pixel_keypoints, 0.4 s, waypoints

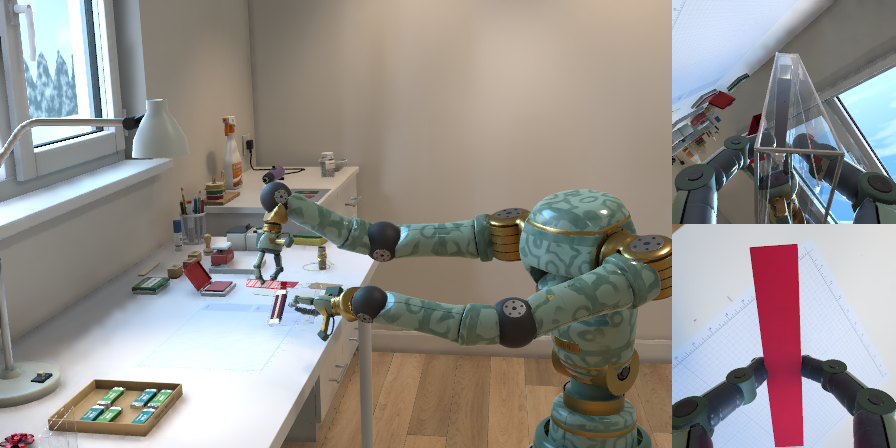R -142 117 1726, -11 99 -11, -69 -15 -71, 11, tips 0 -11 95, 0 10 96. L -77 158 1606, -80 8 60, -56 -47 -68, 8, tips 0 10 95, 0 -9 96. Camera 636, -3 -98 -22

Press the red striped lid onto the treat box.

R458477478449561456443556460t500522488i500470478 L510619500456618502462625498t500480488i500530478
